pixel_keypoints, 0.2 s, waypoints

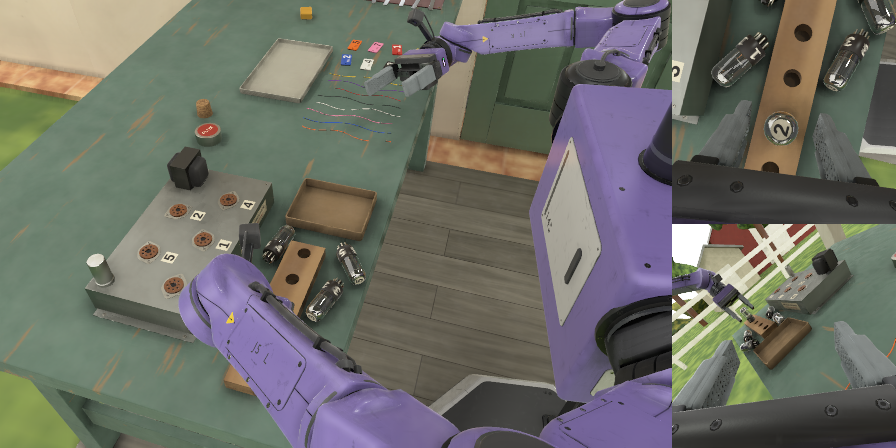R 103 -264 1050, -71 56 -44, -62 -20 76, 94. L -99 132 749, 5 26 96, 97 20 -10, 62. Camera 697, 0 -69 -72

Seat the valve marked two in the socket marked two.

R591255500 L404657494455651500398635499
